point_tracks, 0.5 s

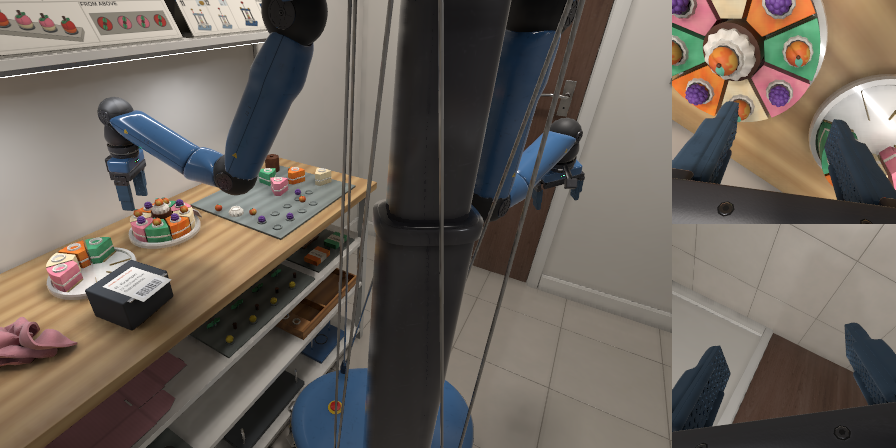R 629 -71 1125, 28 69 67, -96 26 13, 94. L -528 -68 1033, -7 85 52, 1 53 -85, 71. Base. Camera 603, 0 -86 -51
0: (559.0, 165.1, 1.045)
1: (575.4, 192.8, 1.117)
2: (534.3, 203.4, 1.133)
10: (124.5, 154.3, 0.970)
11: (126.3, 205.8, 0.994)
12: (141.1, 189.4, 1.072)
base: (0.000, 0.000, 0.000)

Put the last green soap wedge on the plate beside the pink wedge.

0: (559.0, 165.0, 1.045)
1: (575.4, 192.8, 1.117)
2: (534.3, 203.4, 1.133)
10: (170.9, 140.1, 1.074)
11: (178.8, 186.7, 1.104)
12: (176.8, 172.9, 1.174)
